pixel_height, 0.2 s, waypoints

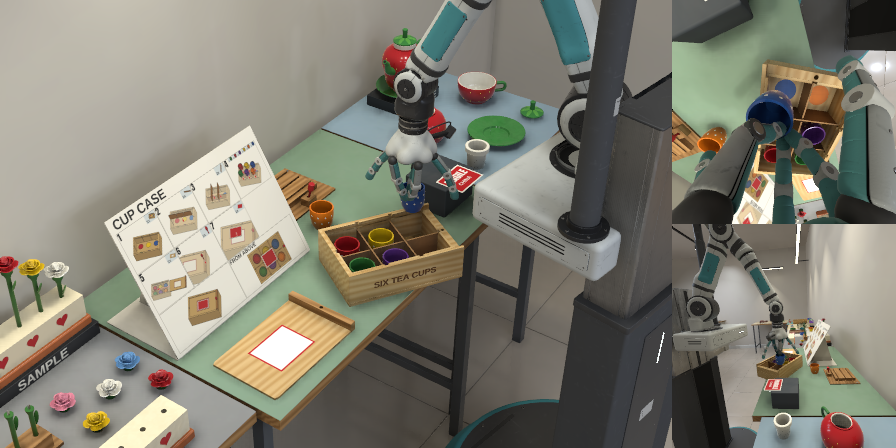R 142 1286 1869, -3 100 -7, -37 -7 -93, 0, tips 0 -9 146, 91 -30 144, 5 5 146, -4 4 149, -97 -31 141. Base. Camera 1435, 0 59 81, 100 1 0

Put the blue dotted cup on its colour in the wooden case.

R411204128498502501500t500510494i498500501m496492495r506489493l504501502 B500500500
